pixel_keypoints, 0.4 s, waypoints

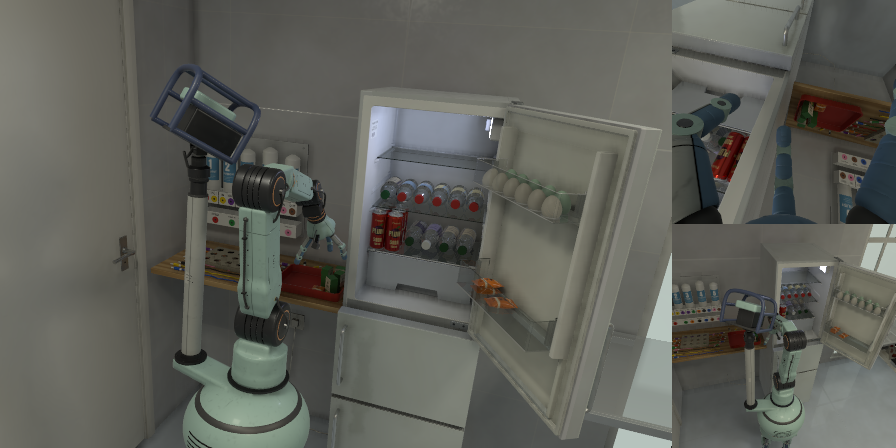R -22 87 1643, 24 71 66, -77 -27 58, 106, tips 0 -62 146, 97 56 127, -7 4 147. Base. Camera 925, 7 -95 -31

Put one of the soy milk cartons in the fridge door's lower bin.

R472512599494556588474542589i500500500m500500500 B500500500
